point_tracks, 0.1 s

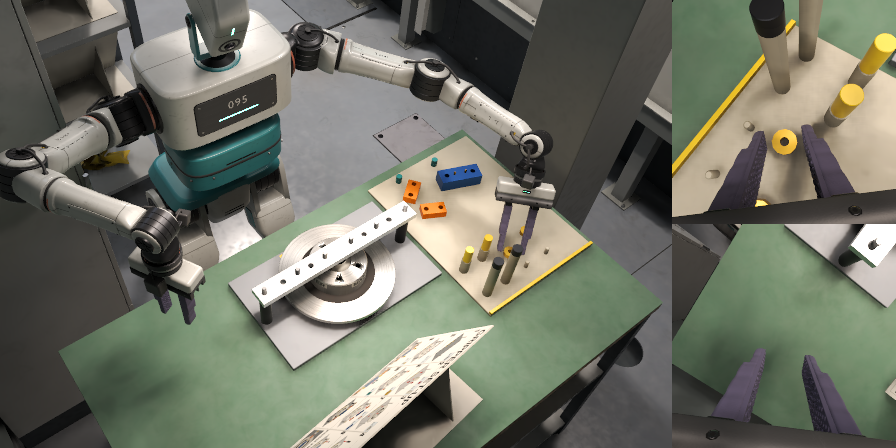R -306 168 1375, -3 61 79, 90 37 -24, 44. L 423 56 1713, -12 91 39, -98 -17 9, 42. Base. Camera 1414, 3 -61 -79
0: (167.5, 275.8, 1.280)
1: (163.1, 303.5, 1.382)
2: (190.8, 316.5, 1.367)
10: (521.6, 200.0, 1.667)
11: (497.7, 243.9, 1.715)
12: (523.3, 248.3, 1.710)
base: (0.000, 0.000, 0.000)

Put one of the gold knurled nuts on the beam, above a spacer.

0: (167.5, 275.7, 1.280)
1: (163.2, 303.5, 1.382)
2: (190.9, 316.5, 1.367)
10: (520.5, 203.1, 1.674)
11: (496.7, 246.8, 1.723)
12: (522.3, 251.1, 1.718)
